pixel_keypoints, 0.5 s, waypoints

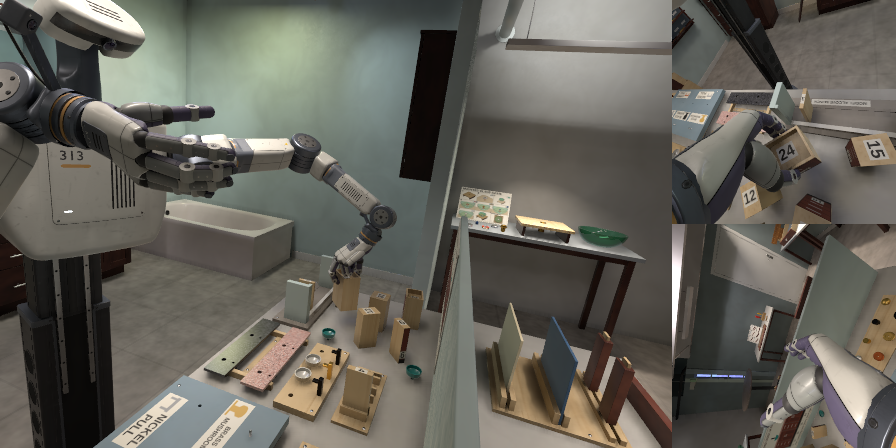R -147 -108 427, 89 -13 44, 41 65 -64, 96, tips 15 -12 123, 21 106 124, 4 106 125, -13 107 122, -28 104 102. L 34 164 1100, 0 89 45, 95 -14 29, 50, tips 15 -14 124, 23 -79 125, 6 -79 126, -10 -43 56, -22 -42 51. Base. Camera 579, 11 -96 -24

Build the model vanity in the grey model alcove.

R259367499 L517508490516554501506563482t502471493i499514498m500516496r500500500l501500500 B500500500
